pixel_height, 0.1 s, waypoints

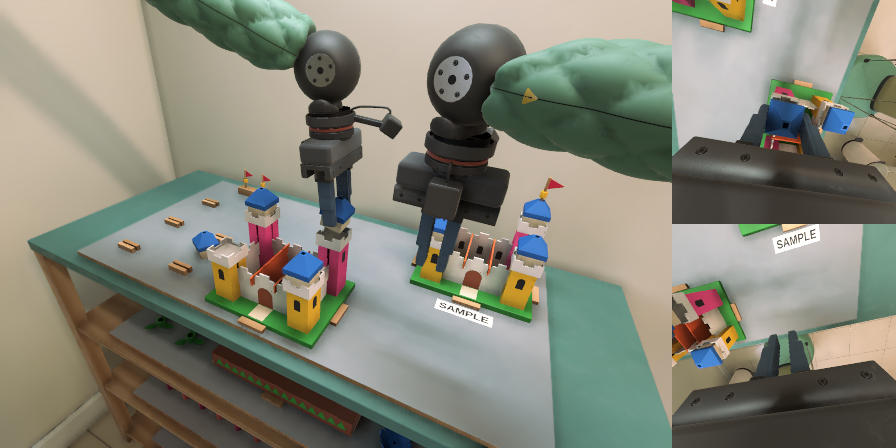R 132 247 351, 0 100 0, 89 0 -45, 14. L 15 261 484, 11 99 -6, -45 0 -89, 42. Base. Camera 441, 2 51 86, 100 -5 0

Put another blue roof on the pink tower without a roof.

R432256193501500499500 L336214174501500501499 B500500501
